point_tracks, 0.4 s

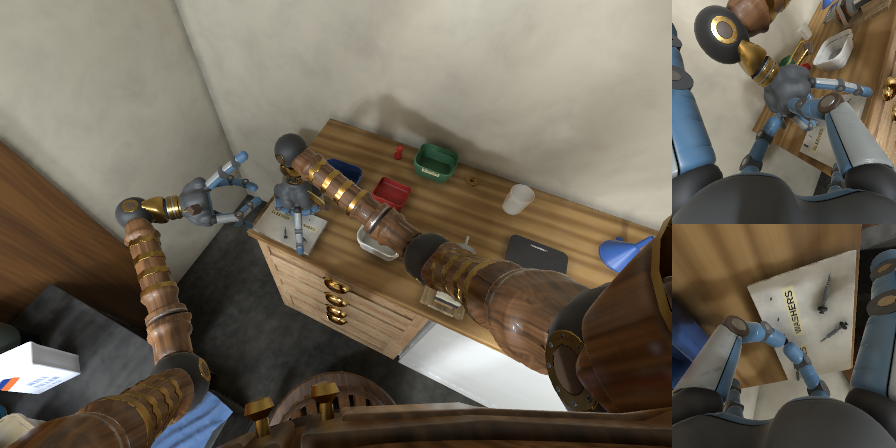R -110 -32 1045, 0 53 85, -100 3 -2, 5, tips 0 -12 164, 133 0 167, 0 13 164, -135 0 167. L -223 -79 885, 93 -20 32, 34 81 -48, 23, tips 0 22 179, 146 0 158, 0 -21 179, -146 0 157. Base. Head -13 58. Camera 911, 0 -52 -85
0: (296.6, 190.0, 0.943)
1: (304.2, 212.9, 1.046)
2: (296.4, 213.2, 1.045)
3: (0.000, -0.012, 0.164)
4: (0.133, 0.000, 0.167)
5: (0.000, 0.013, 0.164)
6: (-0.135, 0.000, 0.167)
10: (205.1, 201.3, 0.846)
11: (253.9, 199.7, 0.874)
12: (250.4, 187.4, 0.895)
13: (0.000, 0.022, 0.179)
14: (0.146, 0.000, 0.158)
15: (0.000, -0.021, 0.179)
16: (-0.146, 0.000, 0.157)
base: (0.000, 0.000, 0.000)
head: (-0.222, 1.020)

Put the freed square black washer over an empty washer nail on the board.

0: (296.4, 190.7, 0.946)
1: (303.2, 213.6, 1.049)
2: (296.9, 213.7, 1.048)
3: (0.000, -0.009, 0.162)
4: (0.134, 0.000, 0.167)
5: (0.000, 0.009, 0.162)
6: (-0.135, 0.000, 0.166)
10: (205.0, 201.3, 0.846)
11: (253.9, 199.7, 0.874)
12: (250.3, 187.4, 0.895)
14: (0.145, 0.000, 0.158)
15: (0.000, -0.022, 0.179)
16: (-0.145, 0.000, 0.158)
head: (-0.221, 1.020)
